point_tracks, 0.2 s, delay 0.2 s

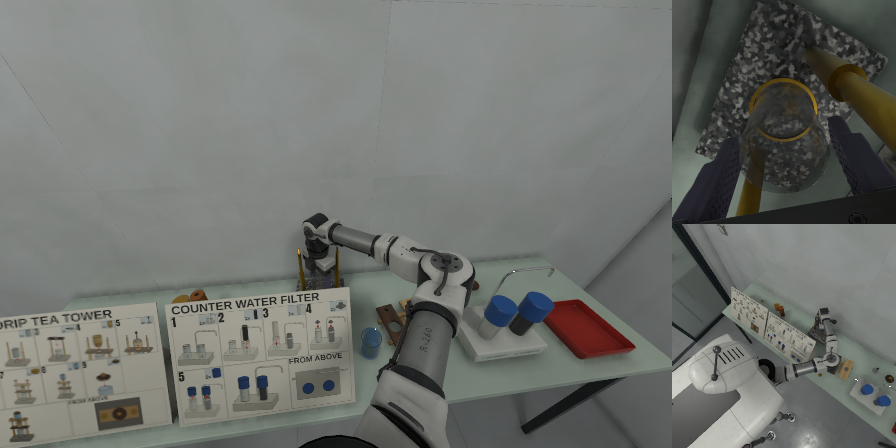R -56 192 778, 0 83 56, 69 40 -59, 66. Base. Camera 700, 0 -82 -57
0: (317.3, 252.2, 0.711)
1: (311.1, 271.6, 0.804)
2: (327.3, 285.2, 0.753)
base: (0.000, 0.000, 0.000)

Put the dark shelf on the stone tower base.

0: (317.8, 238.8, 0.673)
1: (311.2, 260.7, 0.766)
2: (328.2, 274.3, 0.715)
